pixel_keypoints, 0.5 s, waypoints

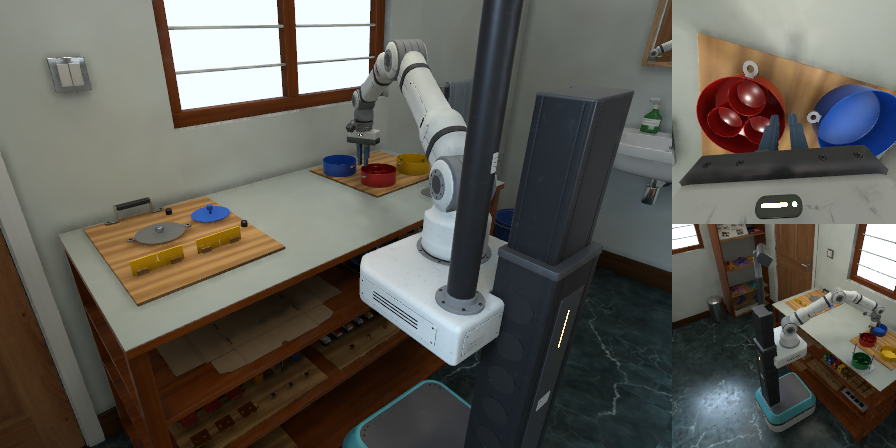R 100 -229 1547, 1 90 43, -87 -20 45, 14. Base. Camera 541, -1 -90 -43

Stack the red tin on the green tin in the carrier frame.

R526369508530417507522416507 B500500500
